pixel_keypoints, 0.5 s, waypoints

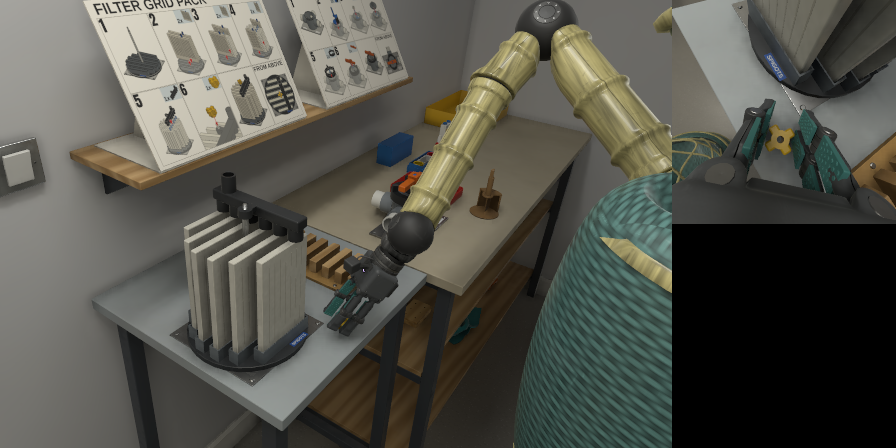R 8 189 1085, -58 75 32, -17 -49 85, 34. Camera 734, 6 -87 -49

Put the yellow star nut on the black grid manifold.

R539565494505641496502618492
